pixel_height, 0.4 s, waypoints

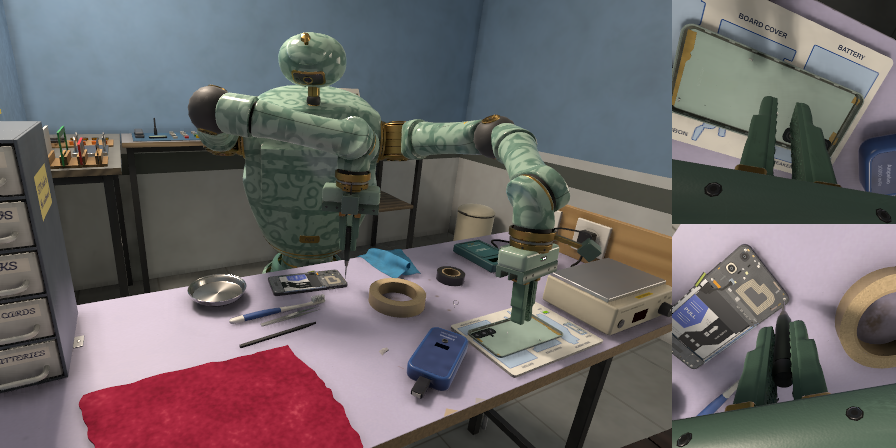R 41 321 772, -1 100 -1, 100 1 -9, 11. L 336 366 599, 3 99 -12, -80 -4 -59, 12. Base. Camera 419, 2 34 94, 100 -5 0

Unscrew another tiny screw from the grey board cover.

R347243097499608499489 L520314054 B500500500
